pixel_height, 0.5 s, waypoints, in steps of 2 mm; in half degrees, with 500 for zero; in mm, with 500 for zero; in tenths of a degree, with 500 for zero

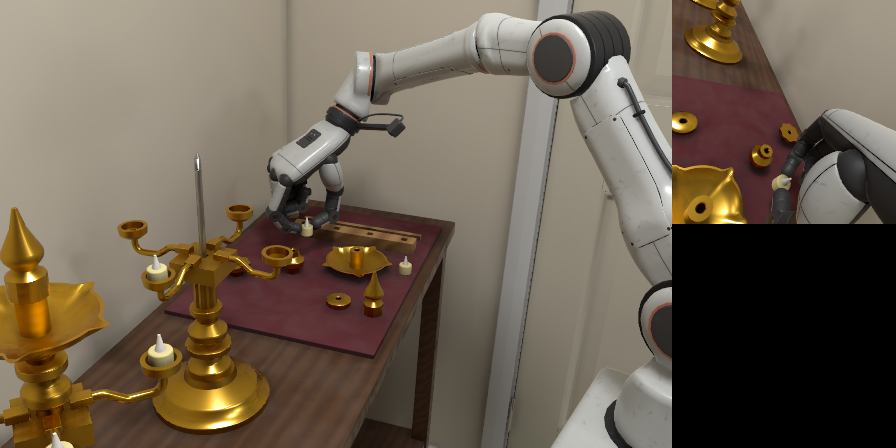R -44 547 1162, -1 100 0, -89 -1 -46, 6, tips 24 45 154, 25 83 157, 9 62 99, -14 58 88, -31 57 80. Base. Camera 1345, 1 42 91, 100 -2 0

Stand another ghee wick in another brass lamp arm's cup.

R249210448500526499497t500502499i500498499m500500501r500500500l500500500 B500500500
